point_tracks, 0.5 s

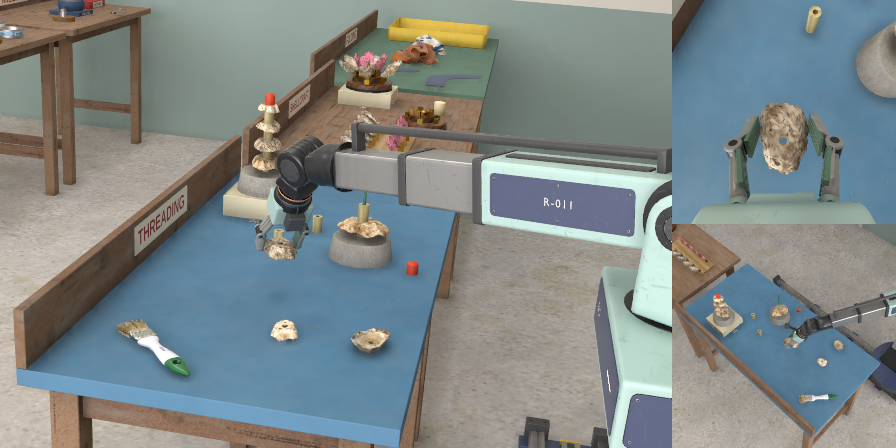R -108 34 1799, -23 62 75, 94 -6 34, 62. Base. Camera 730, 7 -94 -33
0: (290.3, 200.4, 1.709)
1: (257.1, 242.0, 1.786)
2: (298.4, 239.3, 1.813)
base: (0.000, 0.000, 0.000)

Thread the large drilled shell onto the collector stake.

0: (323.5, 137.7, 1.739)
1: (294.2, 180.6, 1.821)
2: (329.2, 179.9, 1.840)
